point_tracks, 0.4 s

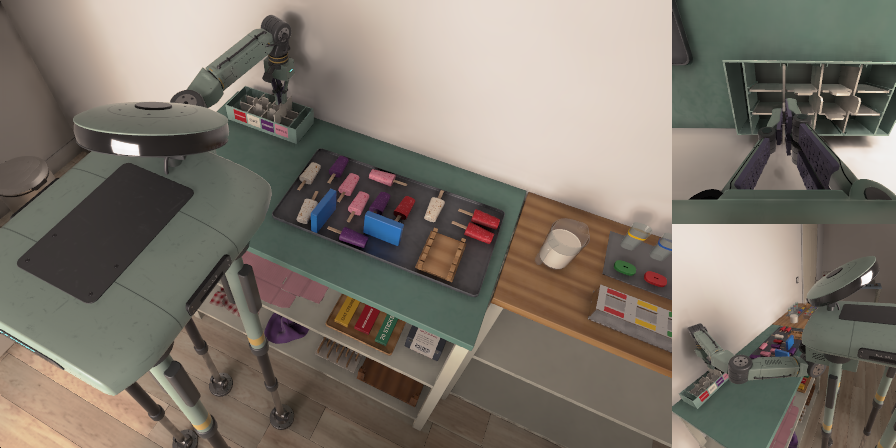R -182 -425 1591, -2 61 79, -90 -36 25, 2. Base. Camera 1124, 2 -61 -79
0: (278.3, 66.1, 1.496)
1: (283.9, 98.0, 1.588)
2: (278.2, 96.1, 1.594)
base: (0.000, 0.000, 0.000)

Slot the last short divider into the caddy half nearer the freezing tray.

0: (278.9, 74.8, 1.521)
1: (284.1, 105.6, 1.614)
2: (279.0, 103.9, 1.619)
